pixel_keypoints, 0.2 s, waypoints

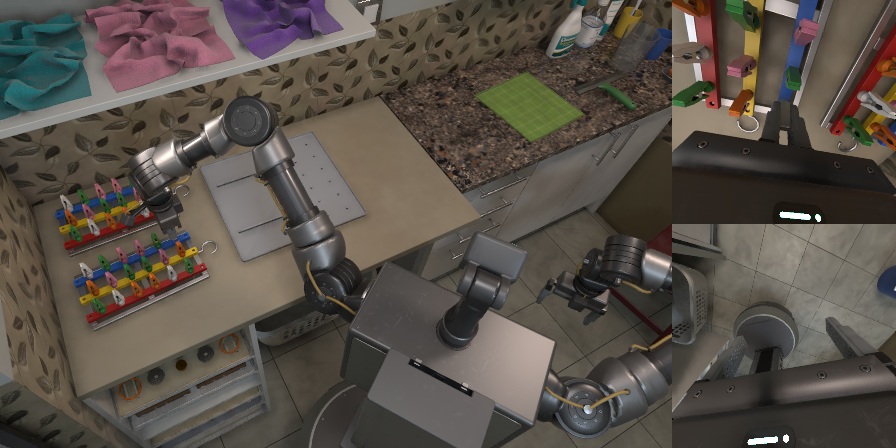R 578 217 1232, -6 58 81, 88 41 -23, 110. L -427 20 1256, -5 58 81, -52 -71 47, 11. Base. Camera 1977, 6 -58 -81

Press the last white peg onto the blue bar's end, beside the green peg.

R747592500 L328476516337513513339522517 B500500500
